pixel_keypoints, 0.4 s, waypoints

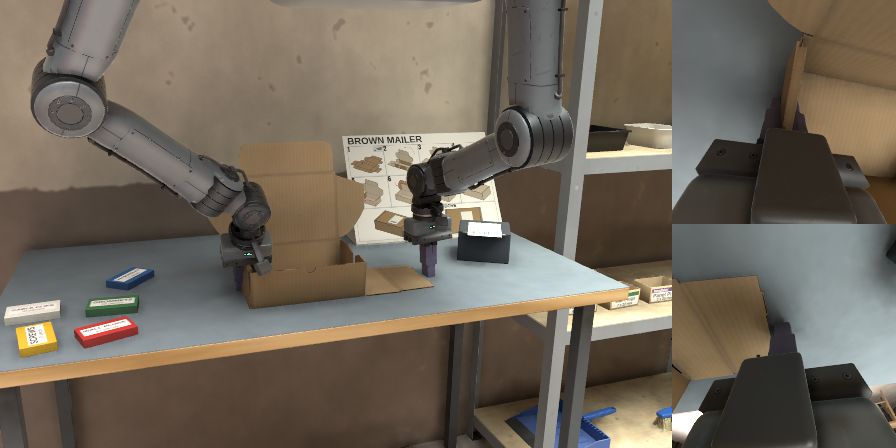R 205 103 1358, 6 96 28, 93 -16 33, 0. L -189 118 1254, -14 73 67, 95 -8 29, 13. Base. Camera 467, 0 -97 -26

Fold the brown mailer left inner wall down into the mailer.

R590492500586571500597567502 L410536499414594500401597502 B500500500
